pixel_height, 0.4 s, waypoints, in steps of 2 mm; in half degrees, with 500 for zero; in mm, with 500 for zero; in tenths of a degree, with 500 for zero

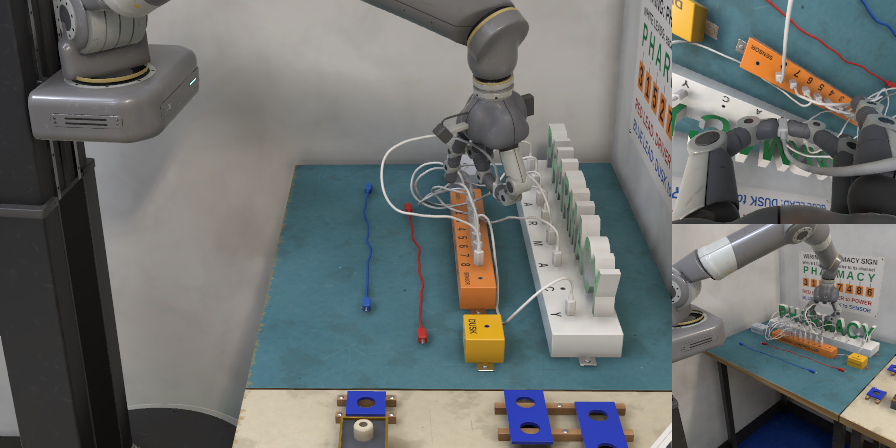R 230 702 1539, 8 99 13, -40 -9 91, 6, tips 0 -17 157, 30 96 176, 0 12 159, -30 95 176. Base. Camera 1660, -1 44 90, 100 3 0

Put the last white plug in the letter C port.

R555227467495522504494t500515491i500500500m500475483r500500500 B500500500
